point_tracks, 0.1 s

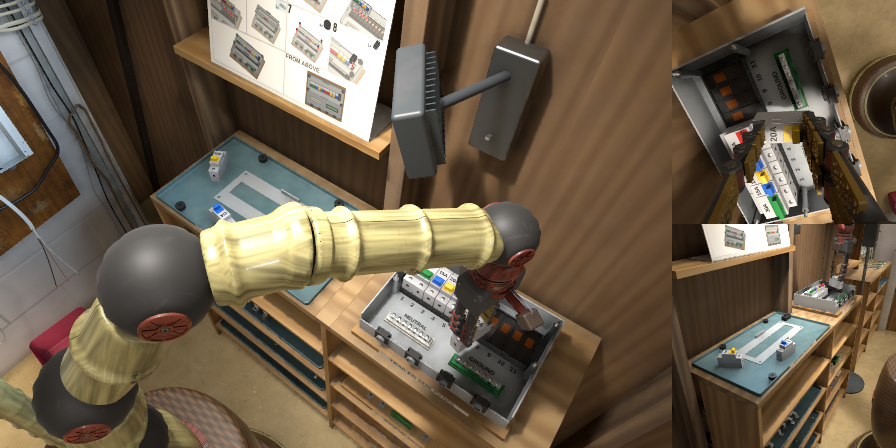R 242 174 830, 9 58 81, -84 49 -25, 43. Base. Camera 919, -1 -61 -79
0: (484.7, 290.5, 0.733)
1: (487.2, 312.9, 0.838)
2: (459.7, 332.4, 0.822)
base: (0.000, 0.000, 0.000)

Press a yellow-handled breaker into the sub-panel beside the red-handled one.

0: (510.4, 287.1, 0.747)
1: (505.0, 311.2, 0.852)
2: (486.0, 330.3, 0.833)
